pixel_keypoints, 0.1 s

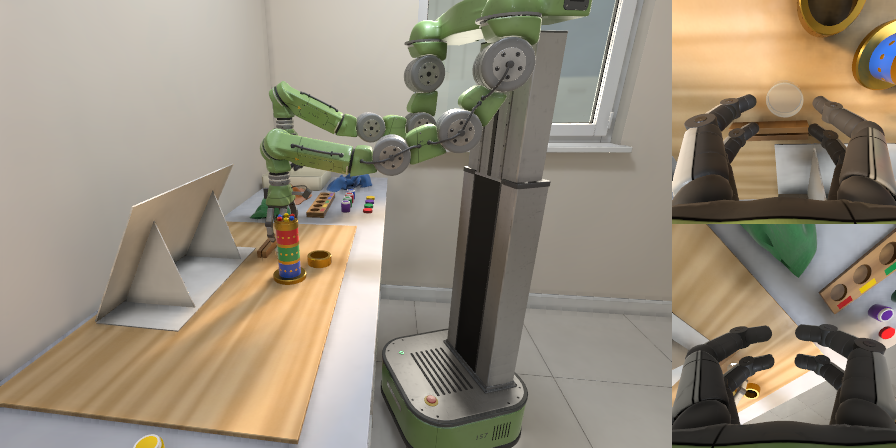R -169 -185 1279, 2 94 34, 75 -24 62, 22, tips 18 -19 130, 18 19 130, -18 19 130, -18 -19 131. L -154 26 1064, 2 94 34, -21 34 -92, 62, tips 19 39 147, 18 -39 147, -18 -39 146, -18 39 146. Base. Camera 1260, -2 -94 -34

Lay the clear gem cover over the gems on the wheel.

R449369500t500500500i500500500m500500500r500500500 L444457502442524498453506505t500500500i500500500m500500500r500500500 B500500500
